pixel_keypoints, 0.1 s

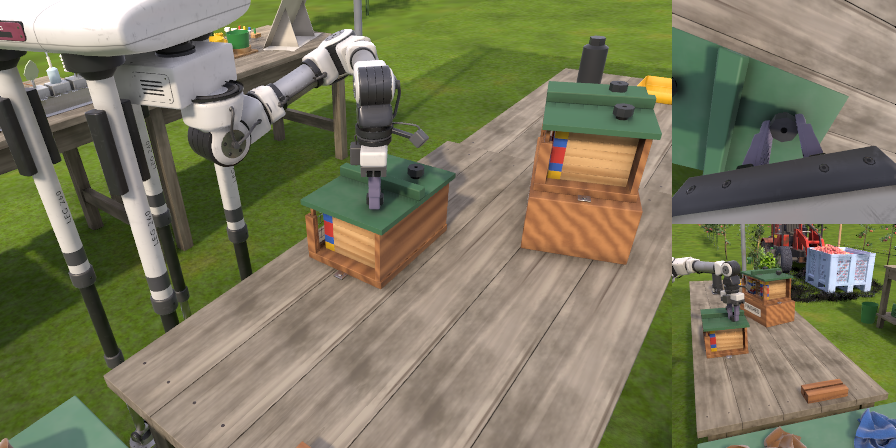R 77 -52 1024, 5 85 53, -10 53 -84, 33. Base. Camera 672, -5 -85 -53

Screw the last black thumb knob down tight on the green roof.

R537375500540456486535462516 B500500500
